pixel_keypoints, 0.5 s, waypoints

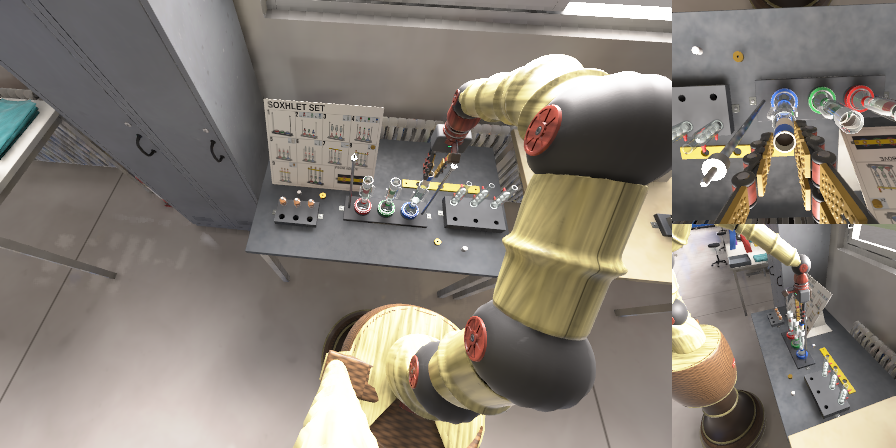R 316 -172 849, 0 41 91, -100 -9 4, 23. Base. Camera 1736, 0 -42 -91

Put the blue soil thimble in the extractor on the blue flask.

R606388519598425516588424516 B500500500
